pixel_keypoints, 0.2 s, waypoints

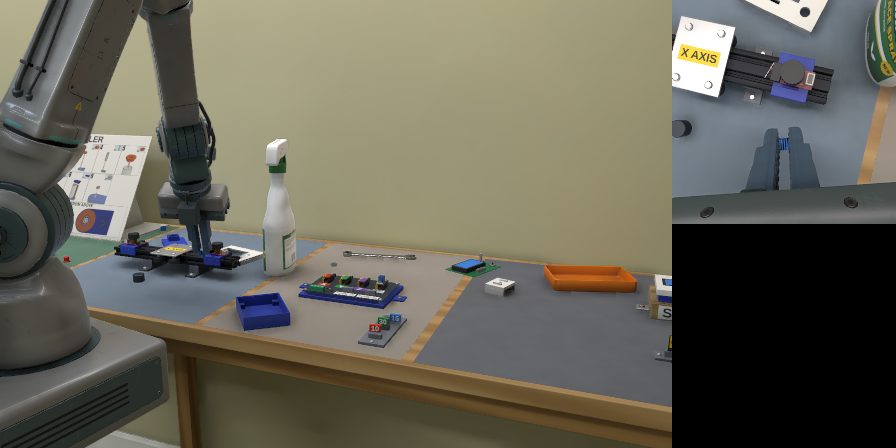R -243 39 1160, 1 81 59, 100 5 -8, 8. Base. Camera 382, -1 -97 -23

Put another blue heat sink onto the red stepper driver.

R384451489389532493400533492 B500500500
